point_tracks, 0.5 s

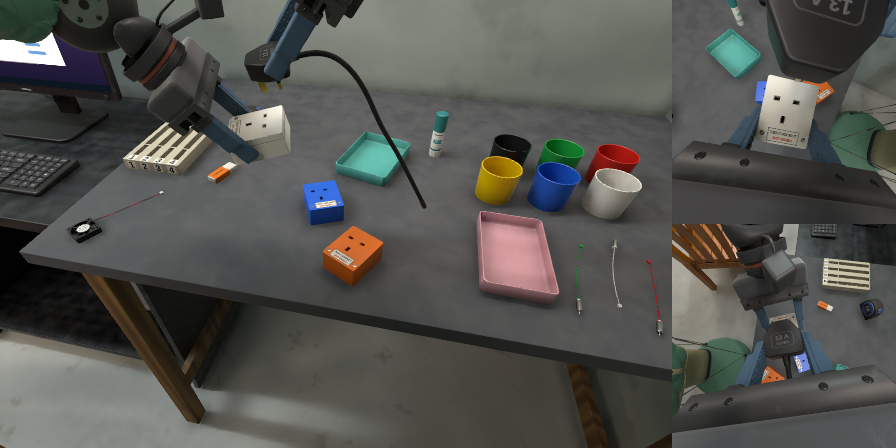R -66 -192 415, -56 56 60, -9 -77 63, 49. L -117 -118 493, 59 46 66, 9 77 -63, 60. Camera 432, 0 -74 -67
0: (336.9, -56.3, 0.343)
1: (276.3, 67.9, 0.393)
2: (277.0, 38.8, 0.437)
10: (167.5, 68.6, 0.414)
11: (245.7, 154.5, 0.468)
12: (249.2, 117.2, 0.518)

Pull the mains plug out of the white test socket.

0: (370.2, -59.8, 0.343)
1: (299.3, 54.9, 0.406)
2: (309.6, 31.5, 0.444)
10: (152.6, 90.8, 0.424)
11: (233.5, 164.8, 0.491)
12: (225.9, 136.0, 0.535)
